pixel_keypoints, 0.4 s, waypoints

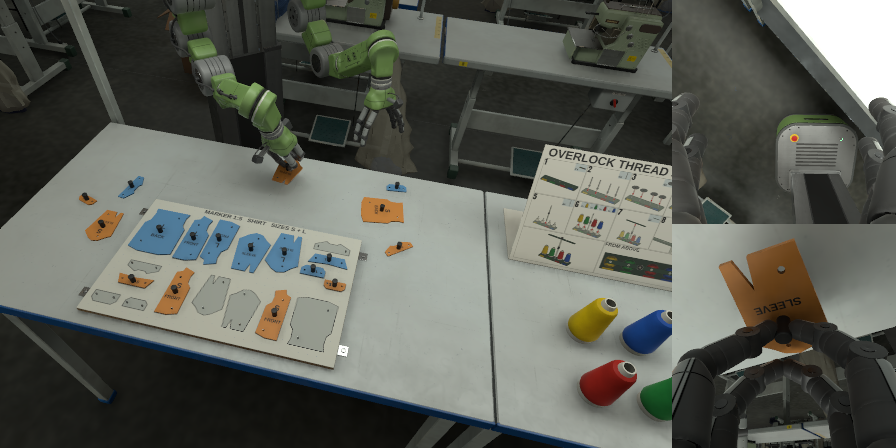R -129 -180 1146, 20 37 91, -79 -48 37, 6, tips 18 -11 146, 18 11 146, -18 4 146, -18 -6 146. L 135 -282 1251, 3 77 64, -84 37 -40, 126, tips 18 74 147, 18 -74 147, -18 -74 147, -18 74 147. Base. Camera 826, 6 -66 -75

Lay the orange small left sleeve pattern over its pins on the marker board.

R424384470446429463443423464t500512495i500484492m500481489r500519490 L543308500523374500560354500 B500500500
